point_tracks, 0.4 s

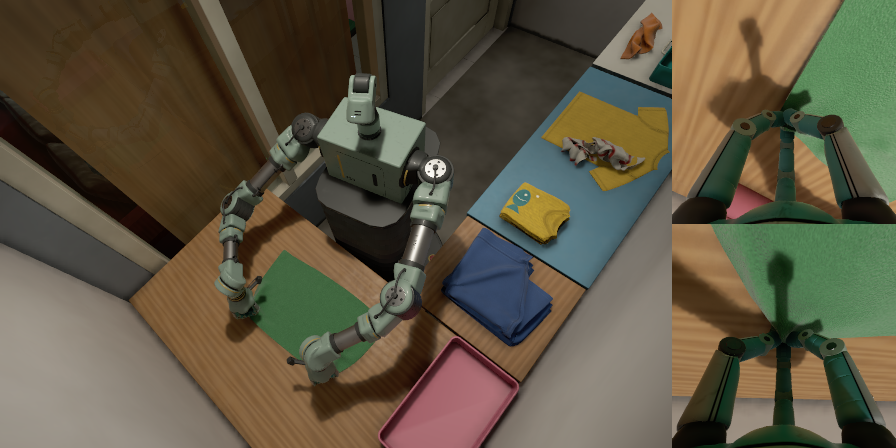R -315 315 1470, 5 57 82, 35 76 -55, 3, tips 0 -11 145, 9 6 145, -6 3 147. L -43 491 1330, 5 57 82, -35 -76 55, 1, tips 0 7 145, 2 -4 145, -15 -3 146. Base. Camera 2204, -16 -45 -88
0: (238.6, 297.0, 1.371)
1: (246.1, 308.2, 1.476)
2: (247.6, 313.9, 1.463)
3: (0.000, -0.011, 0.145)
4: (0.009, 0.006, 0.145)
5: (-0.006, 0.003, 0.147)
10: (318.7, 364.0, 1.231)
11: (320.7, 371.4, 1.336)
12: (322.9, 377.6, 1.324)
13: (0.000, 0.007, 0.145)
14: (0.002, -0.004, 0.145)
15: (-0.015, -0.003, 0.146)
base: (0.000, 0.000, 0.000)

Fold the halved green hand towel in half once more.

0: (238.2, 301.4, 1.384)
1: (244.7, 309.3, 1.496)
2: (247.8, 321.2, 1.469)
3: (0.000, 0.014, 0.129)
4: (-0.020, -0.012, 0.120)
5: (0.026, -0.015, 0.116)
10: (317.4, 368.5, 1.244)
11: (317.8, 371.3, 1.357)
12: (323.1, 386.5, 1.328)
13: (0.000, -0.018, 0.128)
14: (-0.026, 0.016, 0.116)
15: (0.020, 0.012, 0.120)
